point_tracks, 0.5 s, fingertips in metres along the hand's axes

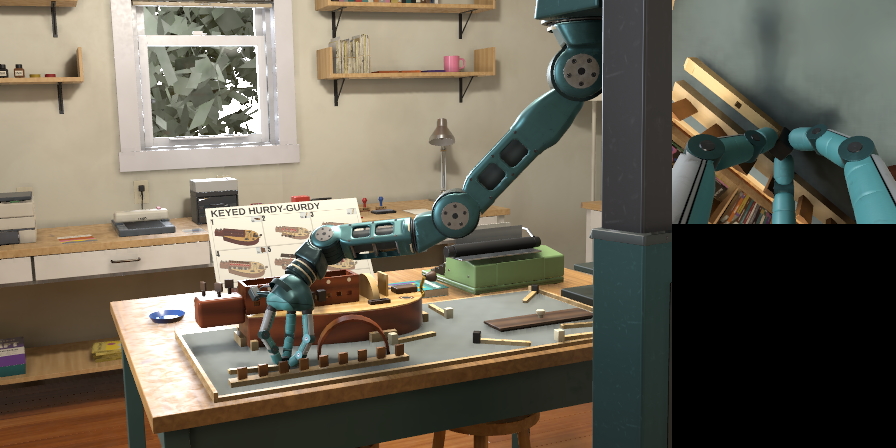R -98 261 1504, -9 99 -12, 87 14 47, 15, tips 0 -15 151, 12 7 151, -15 9 152. Base. Camera 503, -3 -99 -14
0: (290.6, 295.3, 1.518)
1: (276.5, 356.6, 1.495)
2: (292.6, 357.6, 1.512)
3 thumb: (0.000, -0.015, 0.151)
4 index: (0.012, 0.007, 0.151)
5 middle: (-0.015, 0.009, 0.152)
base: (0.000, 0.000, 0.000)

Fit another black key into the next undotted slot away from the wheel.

0: (296.4, 278.5, 1.513)
1: (279.0, 338.4, 1.494)
2: (288.0, 340.0, 1.503)
3 thumb: (0.000, -0.002, 0.145)
4 index: (-0.004, -0.002, 0.142)
5 middle: (0.005, -0.004, 0.139)
